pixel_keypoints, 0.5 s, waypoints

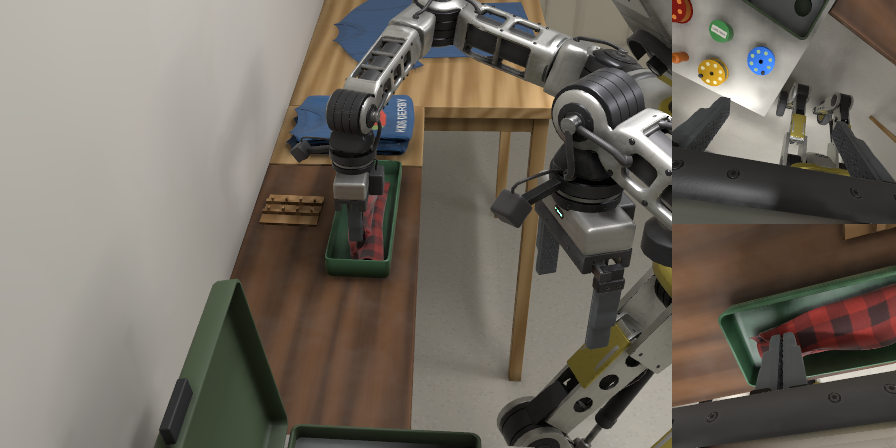R 32 12 1344, 5 83 56, 13 -56 82, 2. L 236 73 858, 4 83 56, -20 -54 82, 110. Camera 808, -4 -83 -56

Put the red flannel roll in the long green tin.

R529432499530539496533521503 L746457500
